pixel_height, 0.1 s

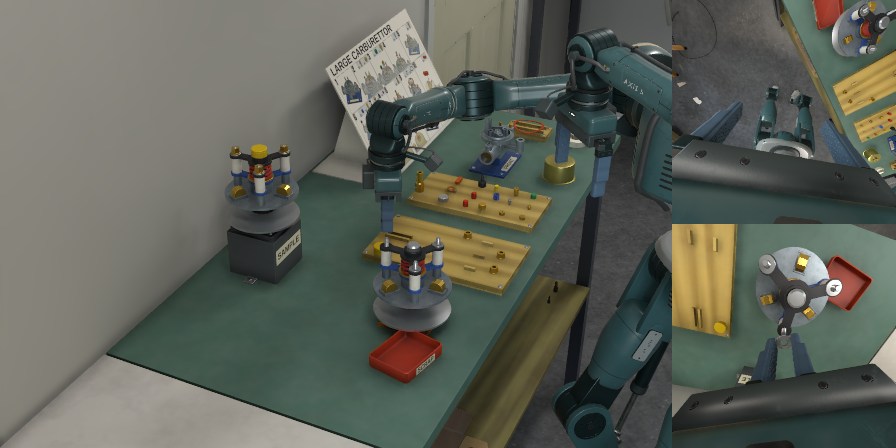R 74 995 1645, 0 100 0, 0 0 -100, 21. L 377 806 1477, 0 100 0, -29 0 96, 110. Base. Camera 1198, -1 52 85, 100 2 0

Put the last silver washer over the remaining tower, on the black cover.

R386226192500500500493 L578171393 B500500500
